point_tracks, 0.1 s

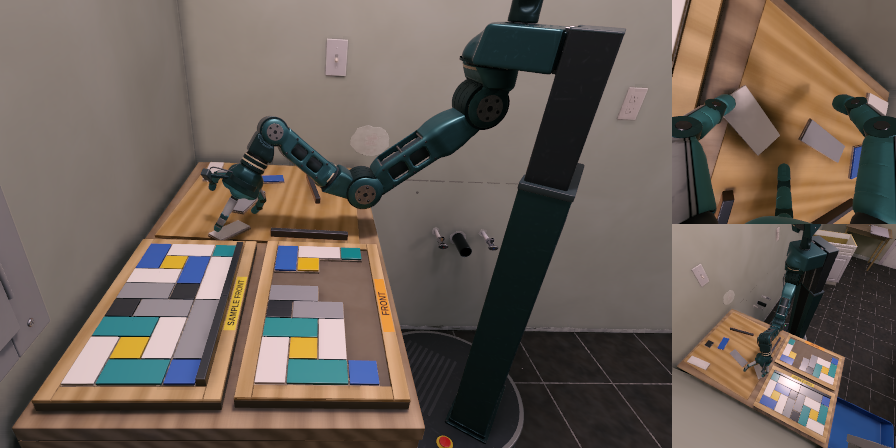R -274 -43 1059, -49 52 69, 20 -71 68, 124, tips 0 -70 152, 61 35 152, -61 35 153. Base. Camera 565, 6 -87 -49
0: (244.2, 178.2, 0.976)
1: (217.2, 226.1, 1.010)
2: (238.5, 188.0, 1.108)
3: (0.000, -0.070, 0.152)
4: (0.061, 0.035, 0.152)
5: (-0.061, 0.035, 0.153)
base: (0.000, 0.000, 0.000)

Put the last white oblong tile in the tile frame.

0: (239.8, 179.7, 0.969)
1: (210.6, 226.1, 1.004)
2: (233.2, 187.3, 1.100)
3: (0.000, -0.071, 0.153)
4: (0.061, 0.036, 0.152)
5: (-0.061, 0.035, 0.152)
